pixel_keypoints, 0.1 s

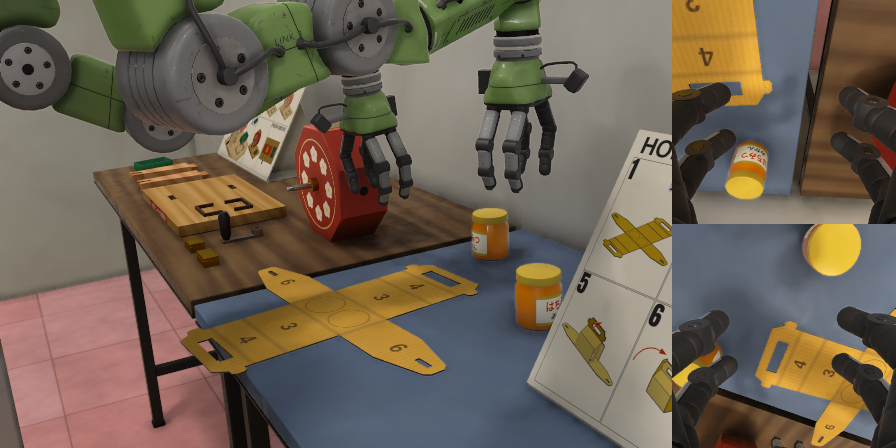R 241 -68 1029, 7 95 30, -61 28 -74, 71, tips 18 -44 146, 18 43 146, -18 43 146, -18 -43 147. L 66 -56 1201, 17 93 32, -45 -22 87, 72, tips 18 44 147, 18 -44 146, -18 -44 146, -18 44 146. Base. Camera 439, -8 -95 -29

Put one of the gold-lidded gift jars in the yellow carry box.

R683310491689433497677461485t500499500i500500500m500500500r500500500 L553337505562435510569462501t500500500i500500500m500500500r500500500 B500500500
